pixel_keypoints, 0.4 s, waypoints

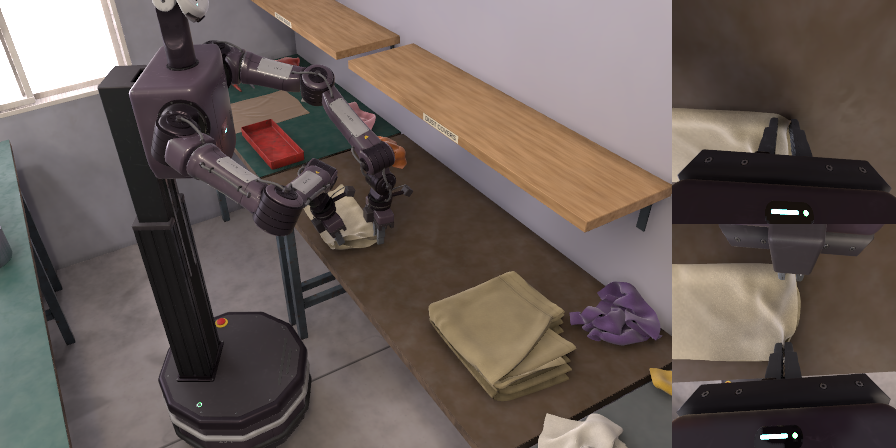R 10 46 1848, 32 64 69, 46 53 -71, 2. L 126 40 1890, 2 78 63, 31 59 -74, 17. Base. Camera 1176, -7 -80 -59

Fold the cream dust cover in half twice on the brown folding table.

R489481500502520498503524502 L542470503542521507539513503 B500500500
